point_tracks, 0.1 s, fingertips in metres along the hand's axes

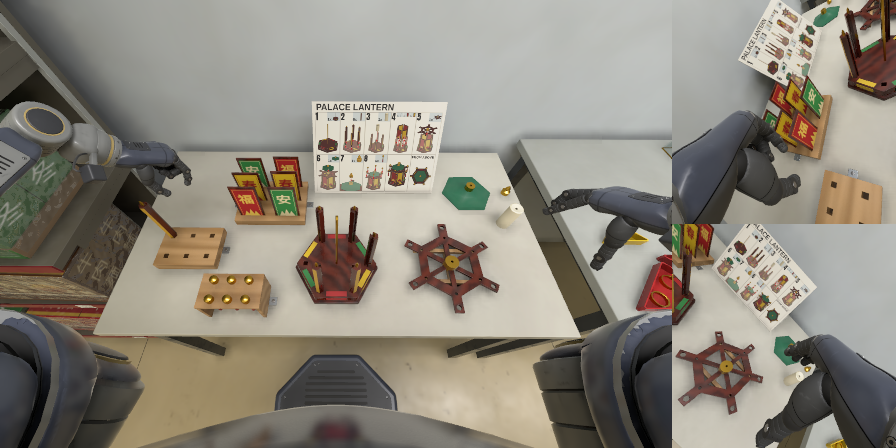R 431 20 483, -1 53 84, -26 -82 51, 96, tips 15 -12 123, 21 106 124, 4 106 125, -13 107 122, -28 104 102. L -375 -89 626, 0 54 84, -75 56 -36, 20, tips 15 -23 124, 15 -71 125, 6 -43 74, -10 -40 66, -22 -39 59. Base. Head 0 57. Camera 753, 0 -54 -84
0: (636.6, 192.0, 0.381)
1: (596.7, 262.4, 0.453)
2: (550.9, 208.6, 0.512)
3 thumb: (0.015, -0.012, 0.123)
4 index: (0.021, 0.106, 0.124)
5 middle: (0.004, 0.106, 0.125)
6 ring: (-0.013, 0.107, 0.122)
7 little: (-0.028, 0.104, 0.102)
10: (144.9, 145.2, 0.524)
11: (167.4, 189.6, 0.618)
12: (183.6, 181.0, 0.633)
13 thumb: (0.015, -0.023, 0.124)
14 index: (0.015, -0.071, 0.125)
15 middle: (0.006, -0.043, 0.074)
16 ring: (-0.010, -0.040, 0.066)
17 little: (-0.022, -0.039, 0.059)
base: (0.000, 0.000, 0.000)
head: (0.001, 1.000)

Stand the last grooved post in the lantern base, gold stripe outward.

0: (636.8, 192.0, 0.381)
1: (596.9, 262.5, 0.453)
2: (551.0, 208.6, 0.512)
10: (128.4, 144.3, 0.525)
11: (154.1, 189.4, 0.618)
12: (169.1, 179.7, 0.634)
14 index: (0.015, -0.070, 0.125)
15 middle: (0.006, -0.044, 0.074)
17 little: (-0.021, -0.039, 0.059)
head: (0.003, 0.998)
